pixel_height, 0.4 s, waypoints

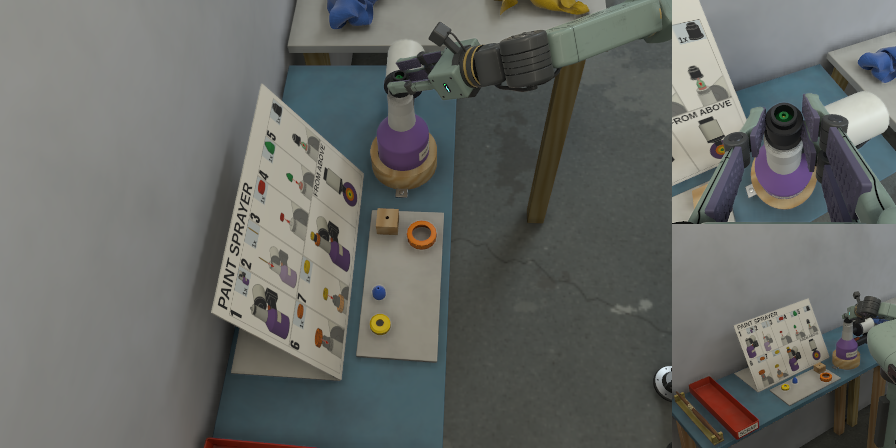R 8 889 825, -72 54 44, 52 1 85, 32. Base. Camera 1143, -11 85 52, 99 12 0

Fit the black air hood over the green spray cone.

R403076256500500500468 B500500500
